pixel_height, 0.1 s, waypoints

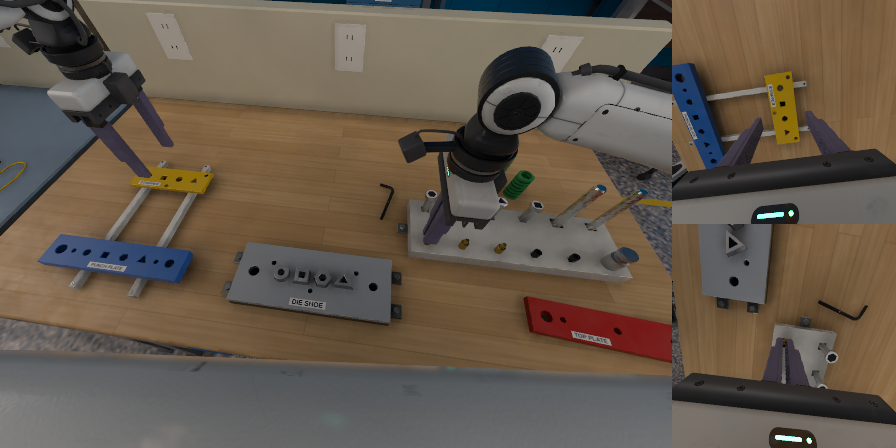R 171 394 243, 0 100 0, 14 0 99, 6. L -371 359 409, 0 100 0, 14 0 99, 80. Camera 447, 0 83 56, 100 0 0

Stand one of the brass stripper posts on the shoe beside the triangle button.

R432228070500500500494 L153155088500500499500
